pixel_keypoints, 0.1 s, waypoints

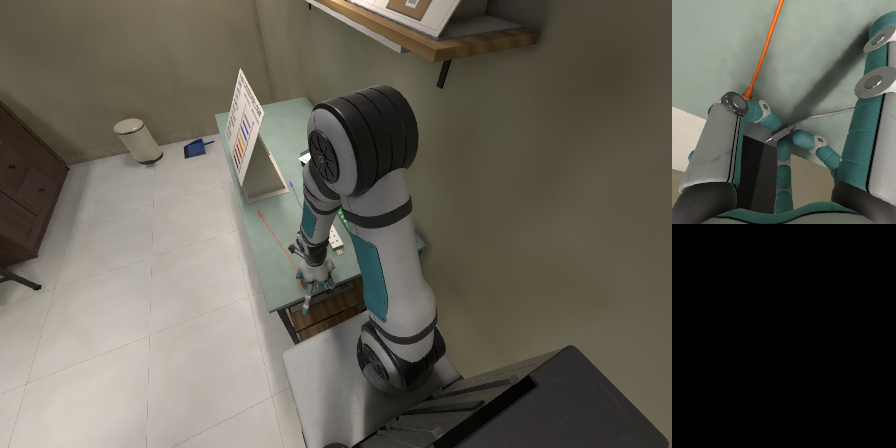R -62 198 844, 0 63 78, 100 0 0, 22, tips 0 -19 132, 112 -37 130, 11 15 132, -11 15 132, -109 -35 132. Base. Head -25 51. Camera 780, 0 -63 -78

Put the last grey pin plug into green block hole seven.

R479558501476583501485583501t500506500i501500499m498496500r504495500l497499497 B500499500 E501500
